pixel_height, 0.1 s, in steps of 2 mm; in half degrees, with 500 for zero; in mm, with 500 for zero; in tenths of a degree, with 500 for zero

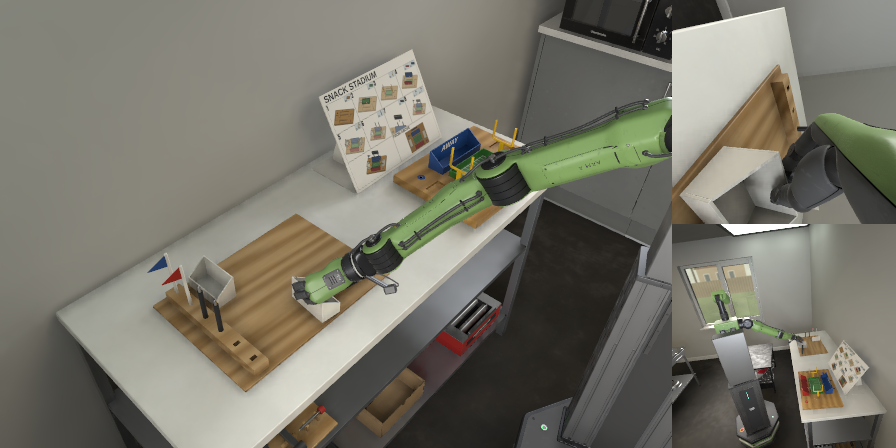R -69 989 909, -48 71 53, -74 0 -67, 0, tips 15 38 125, 21 53 126, 4 54 126, -13 53 122. Base. Camera 1917, 0 65 76, 100 0 0

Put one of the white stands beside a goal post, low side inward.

R305287475500501502499t505537479i498481489m501490493r500496500 B500500500
